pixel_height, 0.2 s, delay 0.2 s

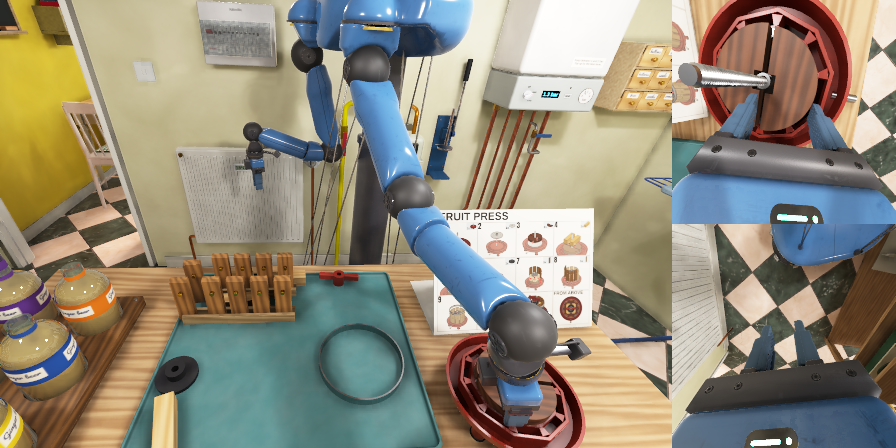R -305 577 1217, 0 100 0, 41 0 -91, 30. L 320 524 305, 31 94 17, -8 21 -97, 71. Base. Camera 617, 2 53 85, 100 -5 0

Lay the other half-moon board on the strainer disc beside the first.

R257184040 L505391092500500500500 B500500500
